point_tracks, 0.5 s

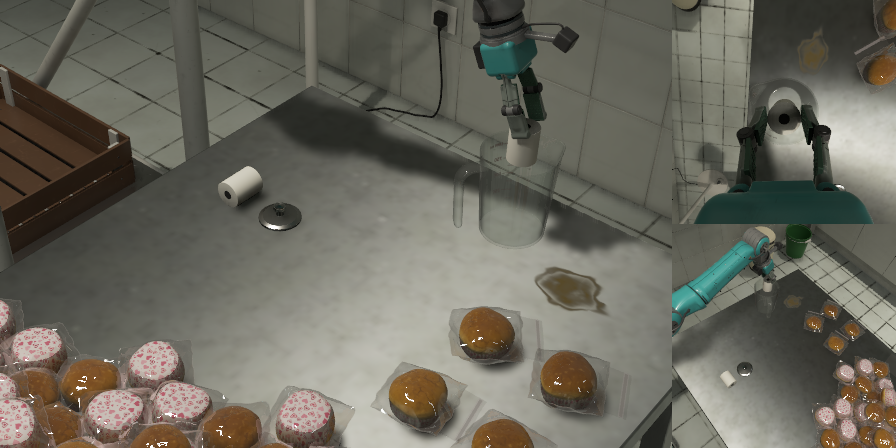R 276 -149 1599, 31 85 43, -53 53 -66, 44. Camera 1093, 0 -78 -63
0: (506.1, 42.4, 1.548)
1: (536.2, 108.8, 1.620)
2: (517.4, 129.7, 1.578)

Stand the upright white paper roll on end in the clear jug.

0: (501.1, 90.3, 1.597)
1: (528.9, 154.6, 1.666)
2: (514.0, 172.0, 1.631)
